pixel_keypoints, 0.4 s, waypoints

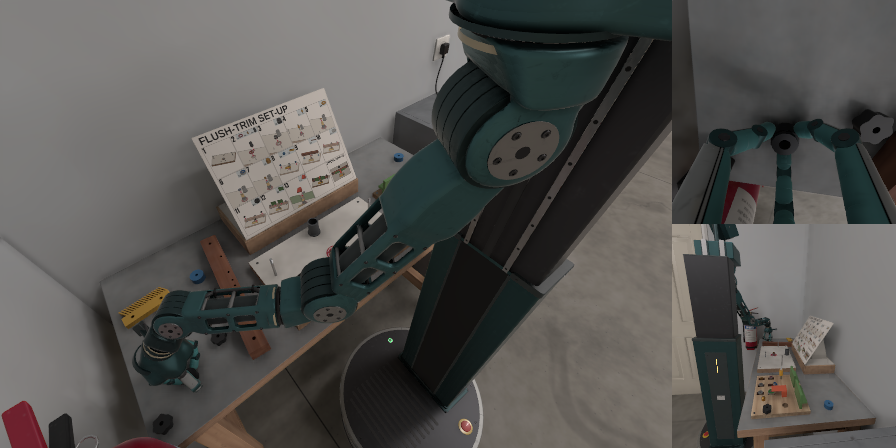R -328 337 681, 4 69 72, 93 -30 22, 27, tips 0 -20 152, 19 11 152, -20 11 152. Base. Camera 709, -5 -69 -72

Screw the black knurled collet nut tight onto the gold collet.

R320687455338725463354715459t500516493i483490491m519489490 B500500500
